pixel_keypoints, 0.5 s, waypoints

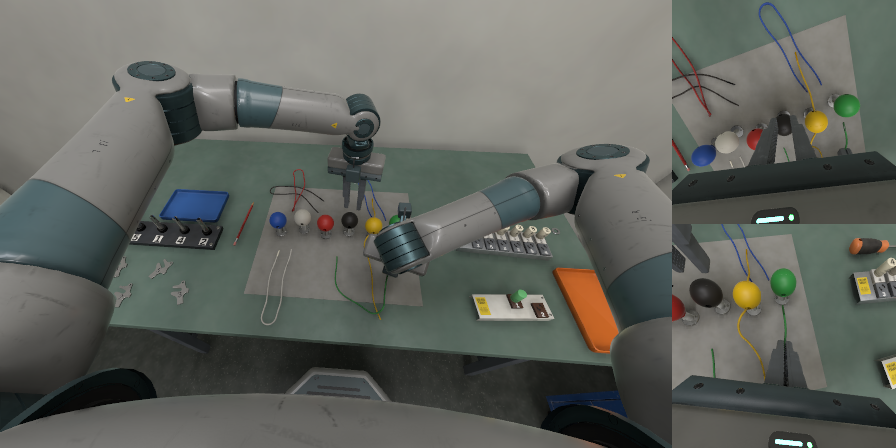R 149 95 664, 17 22 96, 92 31 -23, 3. L 48 -58 712, 0 60 80, 97 19 -15, 24. Base. Camera 646, 0 -60 -80

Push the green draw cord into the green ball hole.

R559542498553548497559551500 L518420500 B500500500
